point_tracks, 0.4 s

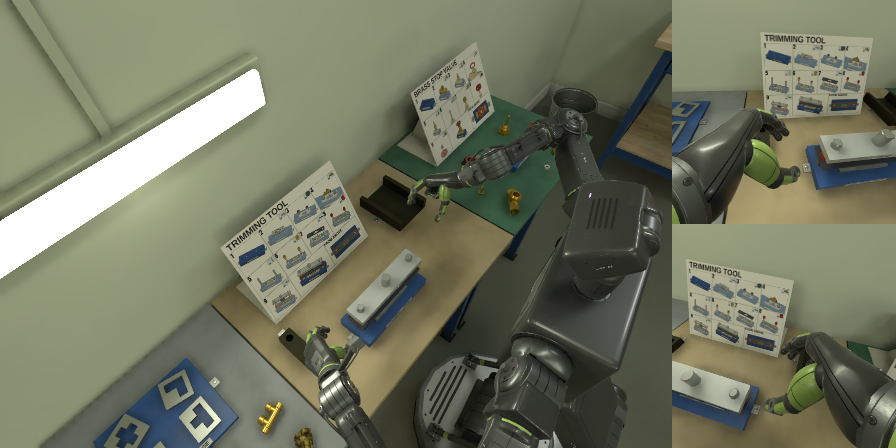R 248 -42 1149, -30 81 49, -70 -54 47, 74, tips 15 2 125, 24 92 126, 6 91 125, -10 40 66, -21 39 59. L 0 284 1009, 39 2 92, 84 40 -36, 50, tips 15 -14 124, 23 -79 125, 7 -79 125, -10 -40 66, -22 -39 60. Base. Camera 1143, -6 -60 -79
0: (442.8, 169.9, 1.090)
1: (437.9, 216.9, 1.127)
2: (410.8, 199.0, 1.171)
3: (0.015, 0.002, 0.125)
4: (0.024, 0.092, 0.126)
5: (0.006, 0.091, 0.125)
6: (-0.010, 0.040, 0.066)
7: (-0.021, 0.039, 0.059)
10: (313.7, 352.2, 0.898)
11: (347.3, 346.6, 0.996)
12: (323.2, 332.1, 1.021)
13: (0.015, -0.014, 0.124)
14: (0.023, -0.079, 0.125)
15: (0.007, -0.079, 0.125)
16: (-0.010, -0.040, 0.066)
17: (-0.022, -0.039, 0.060)
base: (0.000, 0.000, 0.000)

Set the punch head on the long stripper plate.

done
